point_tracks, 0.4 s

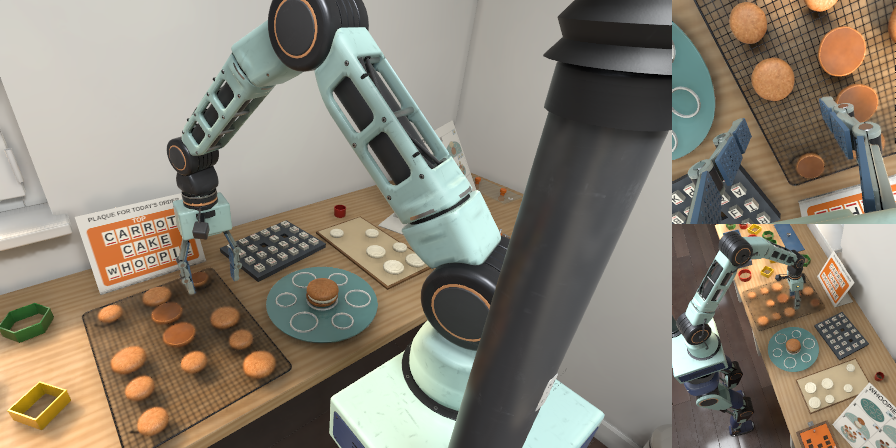R -264 115 845, -3 86 50, -86 23 -45, 81. Base. Camera 647, 3 -86 -50
0: (204.2, 228.6, 0.784)
1: (234.8, 269.9, 0.867)
2: (187.2, 283.6, 0.822)
base: (0.000, 0.000, 0.000)

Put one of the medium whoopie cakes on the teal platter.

0: (160.8, 247.1, 0.783)
1: (194.6, 285.6, 0.870)
2: (145.7, 302.3, 0.818)
